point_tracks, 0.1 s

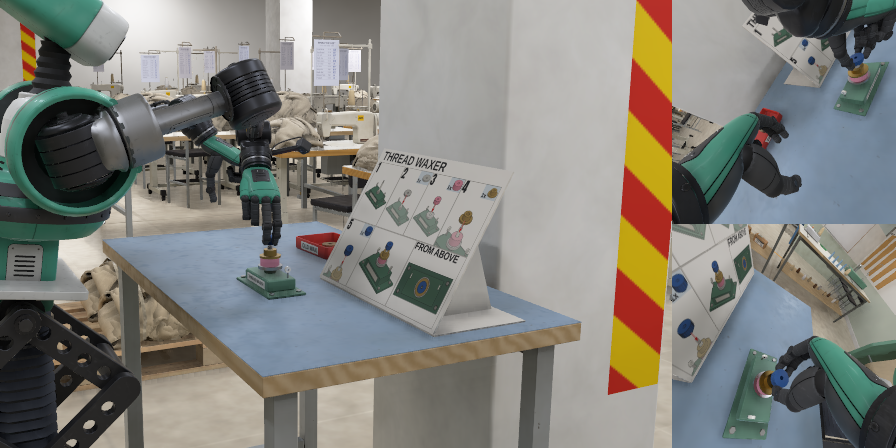R -132 25 1661, -1 98 18, 22 18 -96, 20, tips 15 29 124, 24 64 126, 6 63 125, -10 42 57, -22 42 52. L -233 -60 1873, -1 98 19, -100 -2 8, 60, tips 15 -9 124, 24 -84 125, 6 -84 125, -10 -40 66, -22 -39 60. Base. Camera 438, 1 -98 -19
0: (267.4, 174.9, 1.639)
1: (266.4, 233.7, 1.680)
2: (269.4, 237.6, 1.642)
3: (0.015, 0.029, 0.124)
4: (0.024, 0.064, 0.126)
5: (0.006, 0.063, 0.125)
6: (-0.010, 0.042, 0.057)
7: (-0.022, 0.042, 0.052)
10: (228.8, 141.8, 1.850)
11: (211.9, 195.7, 1.876)
12: (247.6, 196.4, 1.869)
13: (0.015, -0.009, 0.124)
14: (0.024, -0.084, 0.125)
15: (0.006, -0.084, 0.125)
16: (-0.010, -0.040, 0.066)
17: (-0.022, -0.039, 0.060)
base: (0.000, 0.000, 0.000)

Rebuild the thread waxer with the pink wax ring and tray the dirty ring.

0: (267.7, 175.0, 1.640)
1: (269.9, 234.5, 1.674)
2: (266.1, 236.9, 1.650)
3: (0.017, 0.033, 0.123)
4: (0.023, 0.059, 0.125)
5: (0.006, 0.061, 0.124)
7: (-0.021, 0.041, 0.053)
10: (228.9, 141.4, 1.850)
11: (212.1, 195.3, 1.876)
12: (247.8, 196.0, 1.869)
17: (-0.021, -0.039, 0.059)
